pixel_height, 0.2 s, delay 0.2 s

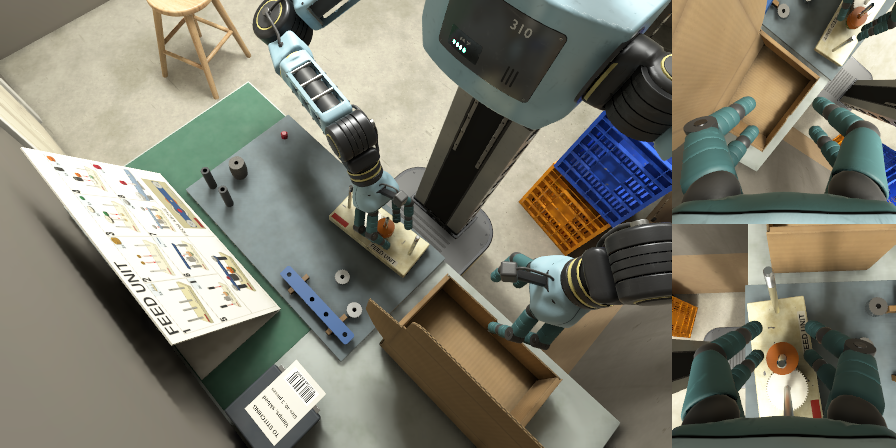R 115 772 321, 38 82 -43, -75 0 -67, 43, tips 19 -30 131, 19 30 131, -19 31 131, -19 -32 131. L 253 600 136, -24 97 5, 19 0 98, 58, tips 19 37 131, 19 -37 131, -19 -38 131, -19 38 131. Base. Camera 847, 1 92 40, 100 -1 0

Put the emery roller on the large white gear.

R388214135500502500501t500500500i500500500m500500500r500501500 L508303247500500500501t500500500i500500500m500501500 B500500500
